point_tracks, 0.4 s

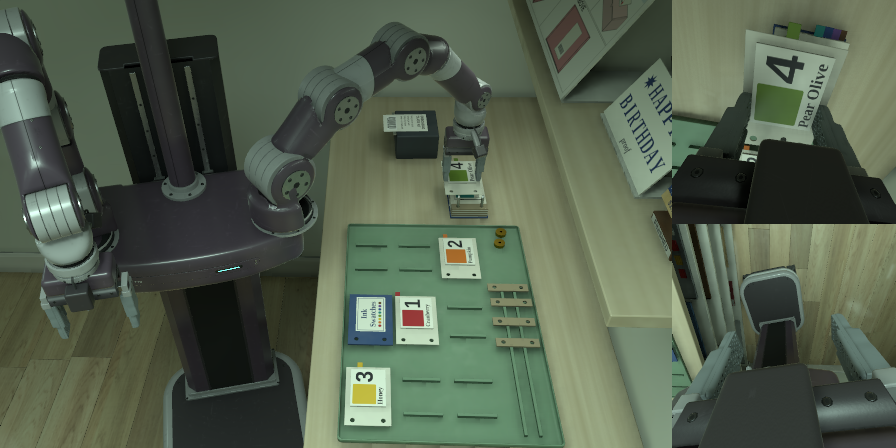R -361 149 1042, 3 73 69, -98 14 -12, 94. L 299 -119 1620, 2 73 69, 100 0 -4, 65. Base. Camera 1122, -3 -73 -69
0: (76.2, 266.8, 0.959)
1: (136.6, 314.5, 1.048)
2: (60.2, 326.6, 1.035)
10: (466.4, 131.6, 1.538)
11: (478.9, 173.0, 1.619)
12: (442.8, 173.0, 1.622)
base: (0.000, 0.000, 0.000)

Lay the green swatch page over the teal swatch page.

0: (76.2, 266.7, 0.959)
1: (136.7, 314.4, 1.048)
2: (60.2, 326.4, 1.035)
10: (474.4, 133.6, 1.540)
11: (485.4, 174.8, 1.621)
12: (450.6, 174.6, 1.624)
